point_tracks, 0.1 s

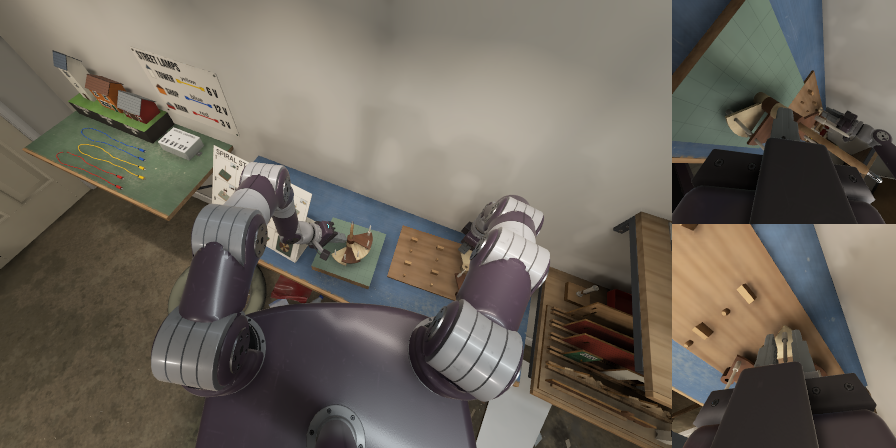R 472 84 1036, 0 50 87, 72 -60 35, 24. L 21 49 988, 70 13 70, 63 -57 -53, 0. Base. Camera 1007, 0 -50 -87
0: (479.0, 230.4, 0.932)
1: (461.1, 249.9, 1.028)
2: (467.8, 242.3, 1.044)
10: (315.1, 233.6, 0.904)
11: (342.9, 235.5, 0.983)
12: (339.2, 238.6, 0.994)
base: (0.000, 0.000, 0.000)

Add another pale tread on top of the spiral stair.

0: (479.4, 230.2, 0.932)
1: (463.3, 247.7, 1.032)
2: (466.3, 244.3, 1.039)
10: (315.6, 233.6, 0.904)
11: (343.3, 235.4, 0.983)
12: (339.6, 238.6, 0.994)
